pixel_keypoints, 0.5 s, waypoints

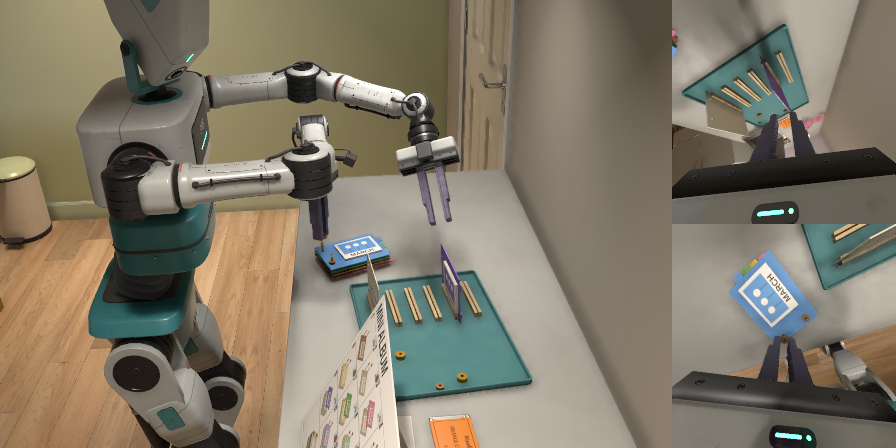R -36 19 1724, 6 87 49, -45 46 -76, 14. L 220 -14 1562, 14 94 -31, 94 -23 -26, 22. Base. Camera 1761, -6 -87 -49

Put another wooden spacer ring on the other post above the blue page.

R480443500486508497481514503 L595436502616513509596518501 B500500500
